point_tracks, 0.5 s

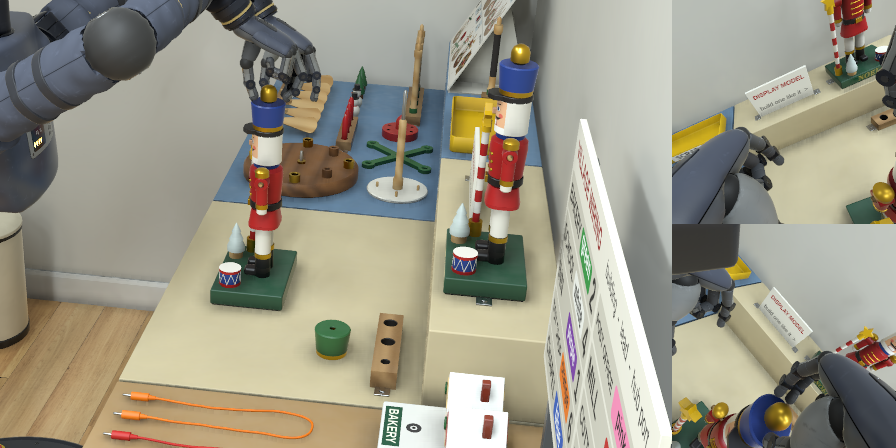R -108 -217 1844, -5 91 42, 98 -3 19, 38, tips 14 20 124, 24 72 126, 6 73 125, -10 41 60, -22 40 55. L -81 -234 1997, -6 98 19, -100 -6 -1, 47, tips 15 -4 124, 15 -89 125, 6 -43 74, -10 -40 66, -22 -39 60. Base. Camera 953, 5 -90 -42
0: (271.7, 19.3, 1.794)
1: (252.2, 91.2, 1.838)
2: (287.0, 90.9, 1.849)
3: (0.014, 0.020, 0.124)
4: (0.024, 0.072, 0.126)
5: (0.006, 0.073, 0.125)
6: (-0.010, 0.041, 0.060)
7: (-0.022, 0.040, 0.055)
10: (292.9, 23.6, 1.974)
11: (270.8, 90.8, 1.997)
12: (308.3, 92.9, 1.998)
13: (0.015, -0.004, 0.124)
14: (0.015, -0.089, 0.125)
15: (0.006, -0.043, 0.074)
16: (-0.010, -0.040, 0.066)
17: (-0.022, -0.039, 0.060)
base: (0.000, 0.000, 0.000)

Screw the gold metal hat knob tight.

0: (271.8, 19.1, 1.794)
1: (258.7, 93.0, 1.830)
2: (280.4, 88.4, 1.858)
3: (0.015, 0.027, 0.124)
4: (0.024, 0.065, 0.126)
5: (0.006, 0.068, 0.125)
6: (-0.010, 0.041, 0.066)
7: (-0.021, 0.039, 0.060)
10: (293.0, 23.6, 1.975)
11: (270.9, 90.7, 1.997)
12: (308.4, 92.8, 1.998)
13: (0.014, -0.004, 0.124)
14: (0.015, -0.090, 0.126)
